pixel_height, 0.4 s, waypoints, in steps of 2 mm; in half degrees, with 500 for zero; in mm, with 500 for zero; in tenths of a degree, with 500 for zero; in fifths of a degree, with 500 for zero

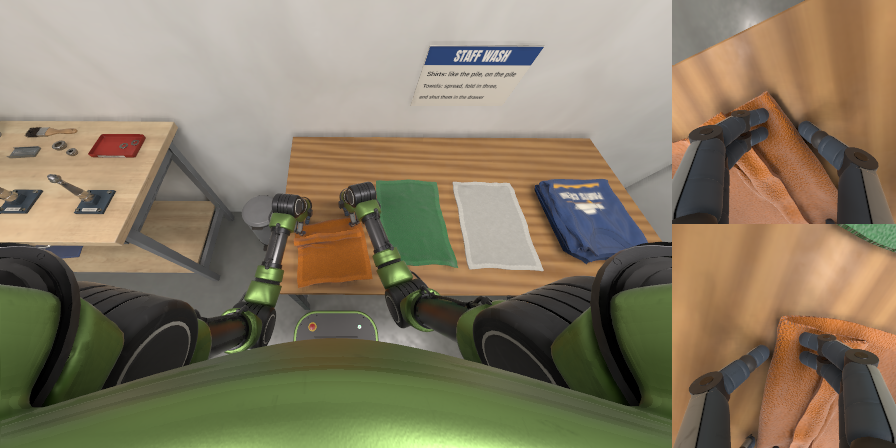R 58 825 448, 5 99 -9, 48 -11 -87, 32, tips 0 -25 145, 12 25 146, -12 24 146. L -131 825 409, -4 99 -10, 42 10 90, 32, tips 0 25 145, 12 -25 146, -12 -25 146. Base. Head 0 63. Camera 1664, 0 89 45, 100 0 0

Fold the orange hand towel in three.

R349218418498500499468t500519494i500484496m500484496 L303226418498500501468t500477492i500518495m500518494 B500500500
